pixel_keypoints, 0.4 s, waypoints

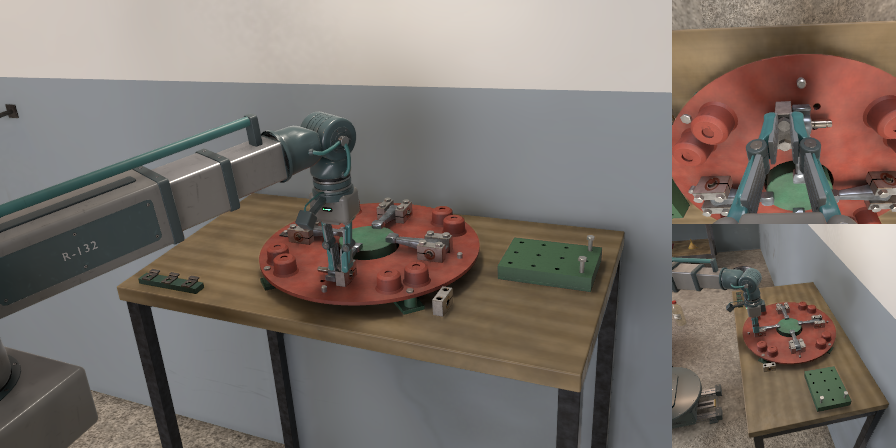R 8 64 1251, 9 90 42, -89 -11 44, 12. Camera 1468, -9 -91 -41

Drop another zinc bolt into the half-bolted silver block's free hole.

R497460500515556498492552502
